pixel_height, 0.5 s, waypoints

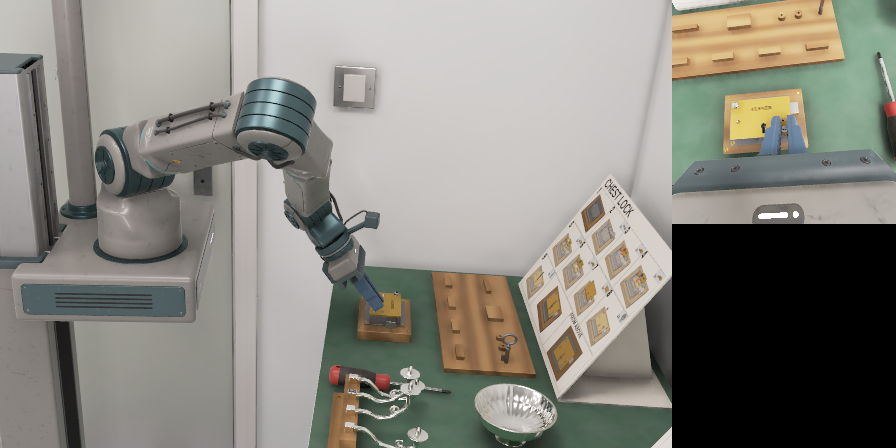R 105 713 1325, 59 80 -4, -8 0 -100, 8. Base. Camera 779, 2 39 92, 100 -4 0

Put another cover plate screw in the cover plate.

R375302062500500500492 B500500500
